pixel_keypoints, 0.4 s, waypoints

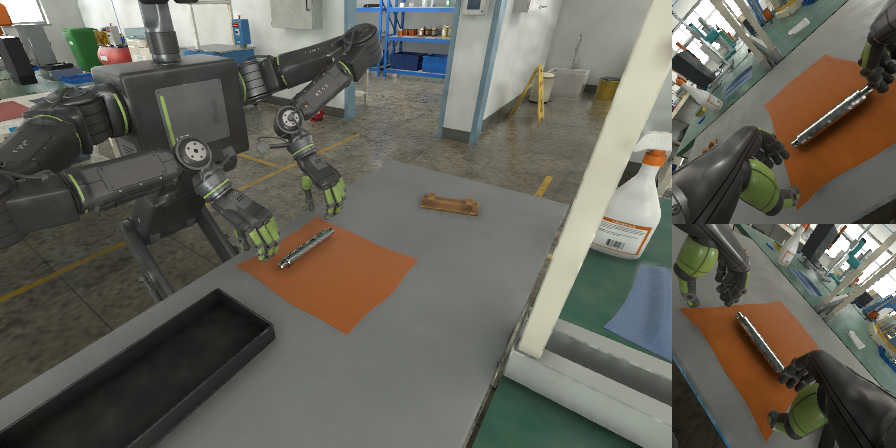R -165 49 752, 2 85 53, 96 14 -25, 39, tips 15 20 124, 21 74 125, 4 75 125, -12 75 122, -28 77 109. L -39 -35 886, 1 84 54, -78 -33 53, 40, tips 15 -19 125, 21 -74 125, 4 -74 125, -12 -75 122, -27 -77 109. Base. Camera 1286, -1 -85 -53

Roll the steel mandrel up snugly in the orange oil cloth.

R416480522410548521437556520t500500500i500500500m500500500r500501500l500501500 L483428516476487513492497518t500500500i500500500m500500500r500500500l500500500 B500500500
